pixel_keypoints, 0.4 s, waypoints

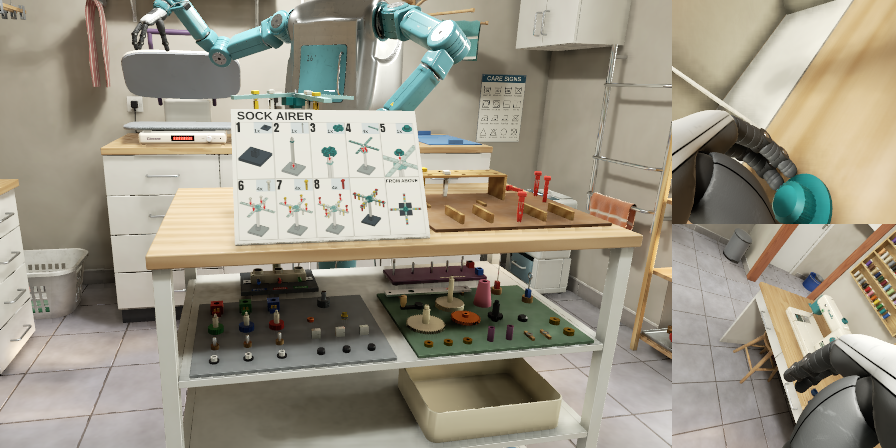R -655 -633 1824, -2 96 27, -59 21 -78, 96, tips 15 -12 123, 21 106 124, 4 106 125. L 103 -66 1389, -1 96 28, 16 -27 95, 44, tips 15 -18 124, 24 -76 125, 6 -76 125. Base. Camera 1208, 2 -96 -27

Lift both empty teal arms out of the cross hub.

R315182500 L527312455527380459521384452t500500500i500500500m500500500 B500500500
